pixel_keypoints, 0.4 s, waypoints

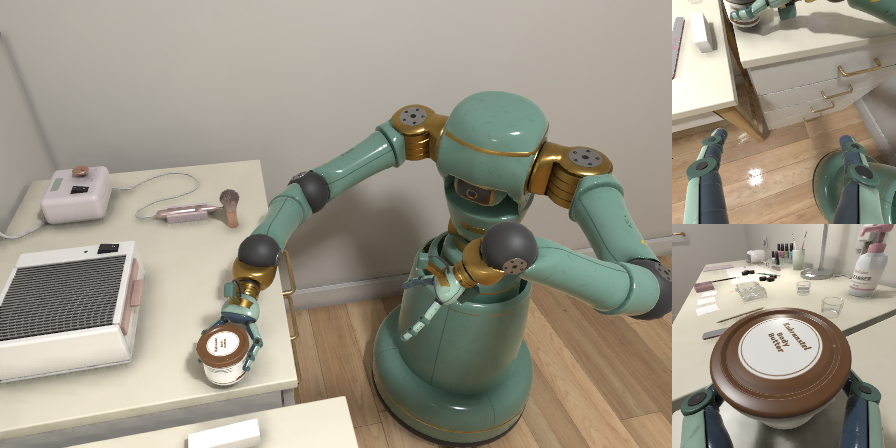R -156 190 674, -20 82 -53, -98 -13 17, 54, tips 0 -33 96, 0 31 97. L 103 123 696, -66 54 53, 13 -61 78, 83, tips 0 50 96, 0 -49 97. Camera 1335, 1 -80 -60

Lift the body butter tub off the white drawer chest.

R424540507441649516399651494t500527494i500460485 L643565439575559461553630466
